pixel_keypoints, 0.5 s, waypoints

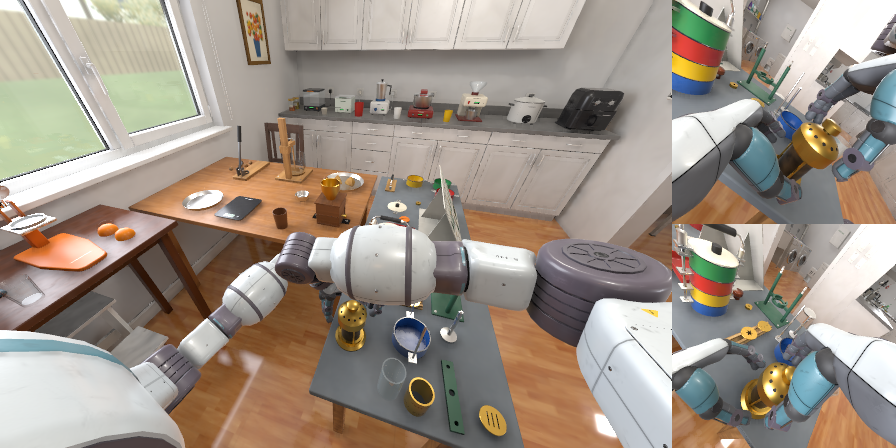R 40 230 629, 1 81 58, 100 -6 8, 97, tips 21 -1 154, 30 117 155, 6 117 154. L 30 267 705, 28 85 -44, -95 18 -25, 87, tips 21 -5 154, 30 -112 154, 6 -112 154. Base. Camera 700, 0 -81 -59

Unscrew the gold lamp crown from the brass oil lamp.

R515588518496632519529627516t500512500i500493500m500492500 L501591473499656474526643468t500489500i500513500m500512500 B500499500
